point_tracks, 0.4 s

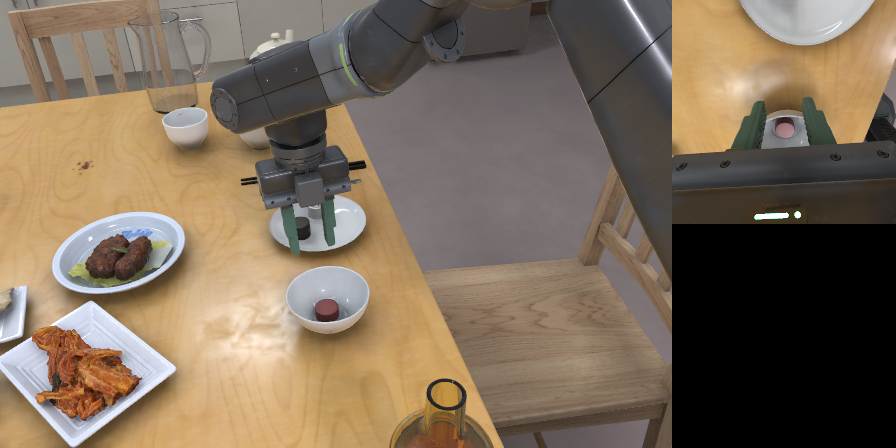R -33 21 823, 9 84 54, 96 -22 18, 38. Camera 579, -5 -81 -59
0: (299.6, 158.9, 0.758)
1: (289.8, 243.1, 0.818)
2: (331.3, 233.3, 0.828)

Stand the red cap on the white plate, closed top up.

0: (305.3, 168.4, 0.709)
1: (298.1, 264.1, 0.754)
2: (340.4, 250.0, 0.772)
